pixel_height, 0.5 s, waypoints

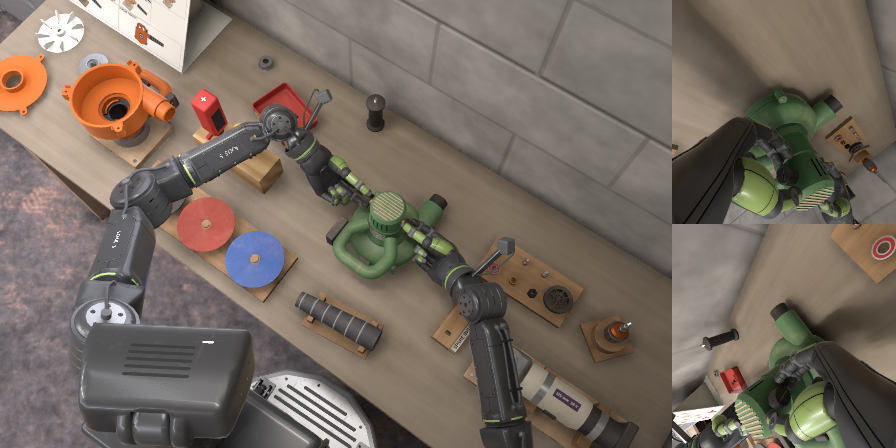R 85 1218 453, -76 1 65, 29 90 34, 33, tips 15 23 124, 24 71 126, 6 71 125, -10 40 65, -21 39 59. L -1 1218 523, 76 0 -65, -5 -100 -6, 33, tips 15 -23 125, 24 -71 126, 6 -71 125, -10 -41 66, -21 -40 59. Base. Camera 1363, -5 93 36, 100 5 0

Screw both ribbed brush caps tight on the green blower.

R410227145565500445501t500500500i500500500m500500500r500500500l500500499 L365194145437501555501i500500500m500500500r500500500l500500500 B500500500
